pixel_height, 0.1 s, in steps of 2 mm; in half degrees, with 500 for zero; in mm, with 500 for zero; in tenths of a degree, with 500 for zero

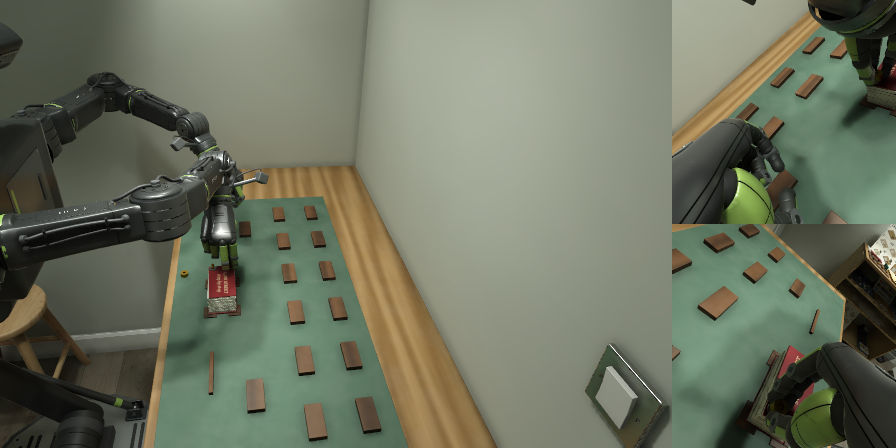R -207 689 904, 1 100 1, 20 0 -98, 7, tips 17 35 124, 25 57 126, 6 58 125, -10 43 56, -22 42 51. L -255 664 1104, -6 98 -20, -96 0 28, 9, tips 18 -30 107, 18 -64 108, 7 -43 74, -10 -40 66, -21 -39 59. Base. Camera 1587, 3 53 84, 100 -6 0

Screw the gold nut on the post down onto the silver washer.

R228260449500500501493t503516495i497490496m500493497r500500500l501499500 L224206462500500500501t500500501i500500500m500500500r500500500l500500500 B500500500
